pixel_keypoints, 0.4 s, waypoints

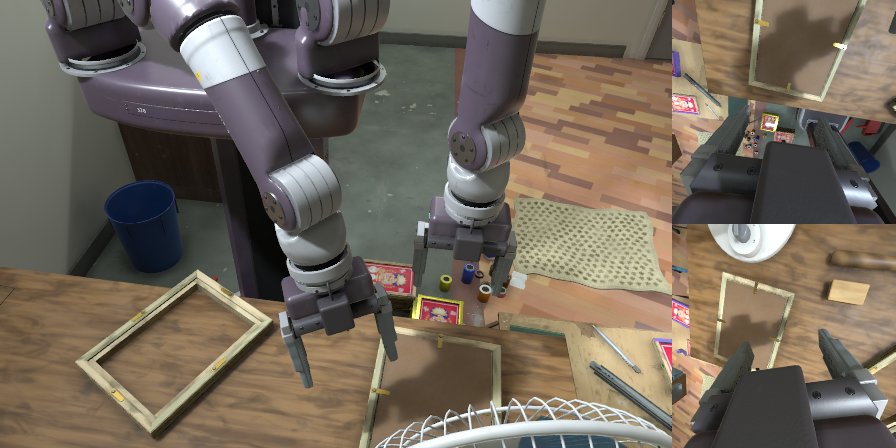R 14 162 625, 22 86 46, -96 28 -8, 94. L 166 75 716, 1 75 66, -99 -10 14, 94. Camera 684, -1 -75 -67

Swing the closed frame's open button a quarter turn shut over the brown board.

R487576498554676499463719499 L635478498579571498663586498
